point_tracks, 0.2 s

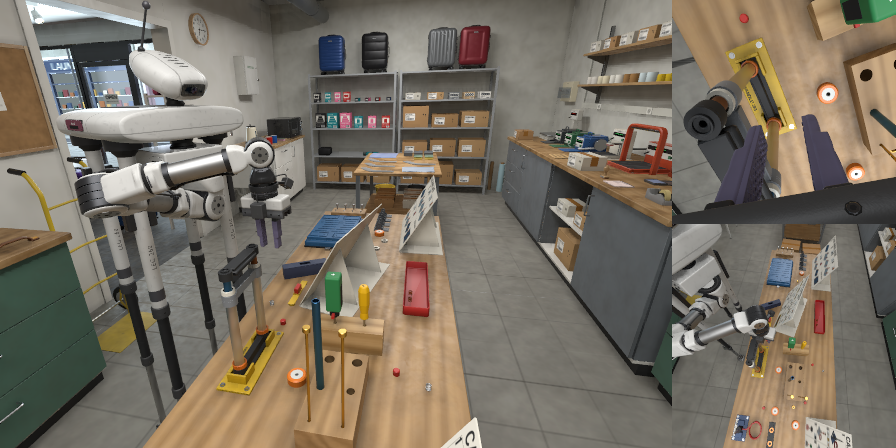R -164 45 881, 5 93 36, 94 8 -33, 30. Base. Camera 685, -3 -94 -35
0: (263.9, 195.1, 0.837)
1: (261.2, 240.0, 0.889)
2: (278.5, 241.8, 0.872)
base: (0.000, 0.000, 0.000)

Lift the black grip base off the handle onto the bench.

0: (244.0, 195.1, 0.816)
1: (241.1, 241.3, 0.865)
2: (259.3, 243.0, 0.852)
